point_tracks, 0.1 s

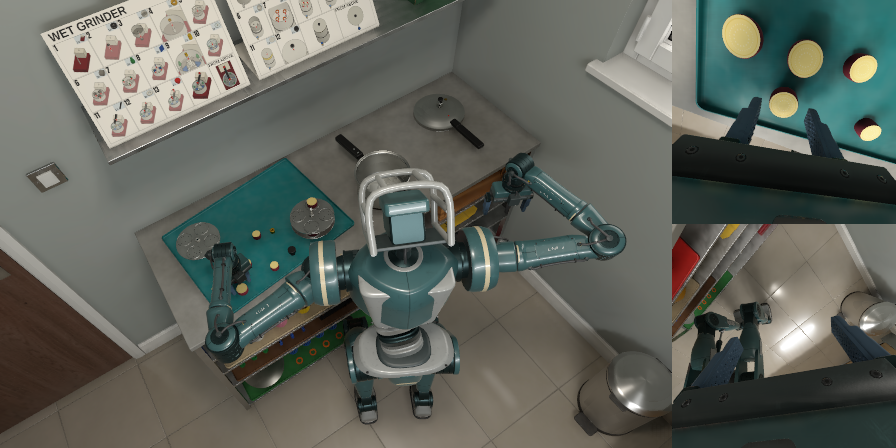R 538 -48 1568, 7 56 83, 100 -9 -2, 110. L -322 205 1647, 7 56 82, 69 -62 36, 54. Base. Camera 1498, -7 -56 -82
0: (511.8, 184.6, 1.469)
1: (482.9, 210.0, 1.569)
2: (523.6, 206.2, 1.567)
10: (230.3, 266.4, 1.548)
11: (247.6, 276.6, 1.661)
12: (230.8, 291.4, 1.634)
base: (0.000, 0.000, 0.000)

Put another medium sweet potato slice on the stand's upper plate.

10: (231.1, 268.1, 1.557)
11: (248.3, 278.1, 1.670)
12: (231.6, 292.9, 1.643)
